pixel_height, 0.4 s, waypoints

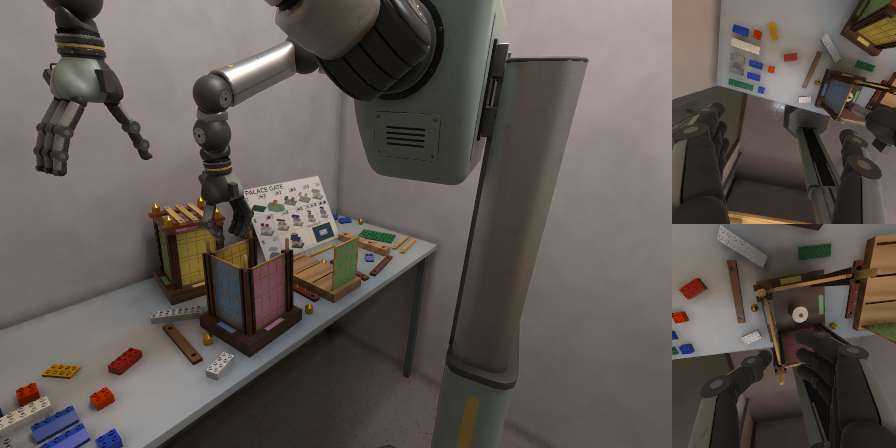R -243 314 767, 7 100 6, 64 -9 76, 27, tips 0 -23 145, 23 21 146, 0 22 147, -23 22 146. L -379 107 570, -1 100 1, 46 -1 89, 126, tips 0 76 145, 23 -74 147, 0 -74 147, -23 -74 147. Base. Camera 604, 1 34 94, 100 -4 0

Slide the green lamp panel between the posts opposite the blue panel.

R252220308500527499503t500498500i500502500m500502500r500502500 L102156497500500500500 B500500500
